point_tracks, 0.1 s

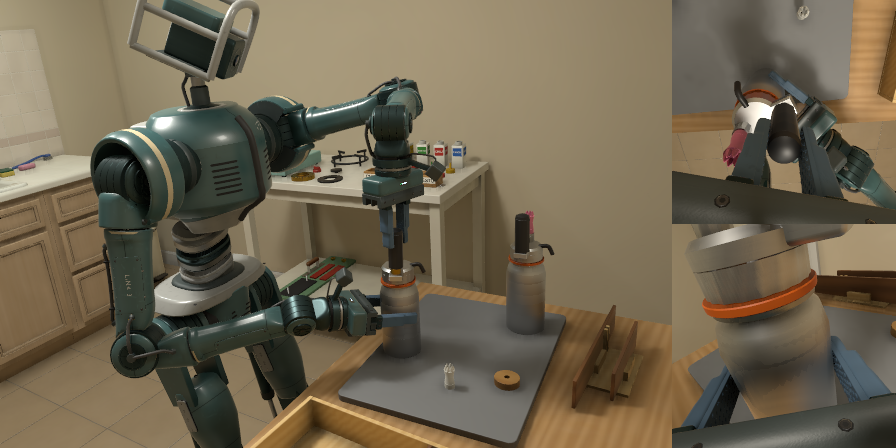R 130 168 1118, 96 -2 29, 28 28 -92, 74. L 108 26 1031, 7 95 31, -75 25 -61, 26. Base. Camera 631, -9 -94 -32
0: (343.0, 311.7, 1.083)
1: (391.9, 298.3, 1.161)
2: (410.6, 318.4, 1.075)
10: (392.0, 173.0, 0.994)
11: (385.5, 240.8, 1.016)
12: (403.0, 234.1, 1.045)
base: (0.000, 0.000, 0.000)

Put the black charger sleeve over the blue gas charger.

0: (343.2, 311.9, 1.083)
1: (392.9, 299.4, 1.157)
2: (409.8, 317.7, 1.079)
10: (392.5, 176.5, 0.996)
11: (391.0, 242.2, 1.026)
12: (398.7, 239.2, 1.039)
